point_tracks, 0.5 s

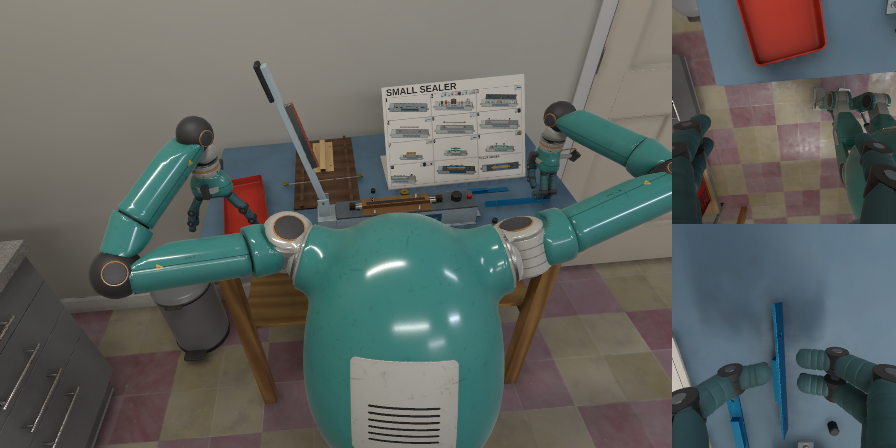R 556 -90 1224, 6 73 68, 5 68 -73, 20, tips 0 -19 130, 12 18 131, -12 18 131. L -261 -2 1021, 8 75 66, 99 0 -11, 126, tips 0 75 145, 12 -74 147, -12 -74 147. Base. Camera 826, -8 -75 -66
0: (546.2, 154.7, 1.142)
1: (531.7, 186.3, 1.238)
2: (537.2, 195.3, 1.209)
3: (0.000, -0.019, 0.130)
4: (0.012, 0.018, 0.131)
5: (-0.012, 0.018, 0.131)
10: (209.3, 180.4, 0.942)
11: (253.5, 222.3, 1.013)
12: (193.0, 222.4, 1.030)
13: (0.000, 0.075, 0.145)
14: (0.012, -0.074, 0.147)
15: (-0.012, -0.074, 0.147)
base: (0.000, 0.000, 0.000)

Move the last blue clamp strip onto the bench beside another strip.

0: (543.6, 153.9, 1.157)
1: (531.5, 188.6, 1.243)
2: (536.6, 195.4, 1.215)
3: (0.000, -0.016, 0.129)
4: (0.012, 0.016, 0.130)
5: (-0.012, 0.016, 0.130)
10: (209.2, 180.4, 0.942)
11: (253.5, 222.2, 1.012)
12: (192.9, 222.3, 1.029)
